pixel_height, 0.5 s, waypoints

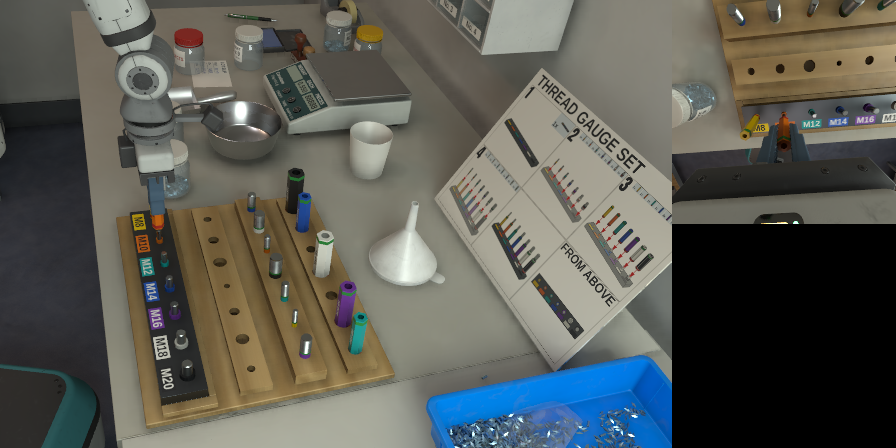R -203 670 838, 0 100 0, 32 0 -95, 15. Base. Camera 782, 7 63 77, 99 -10 0

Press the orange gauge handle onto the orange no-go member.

R156207100500500500485 B500500500
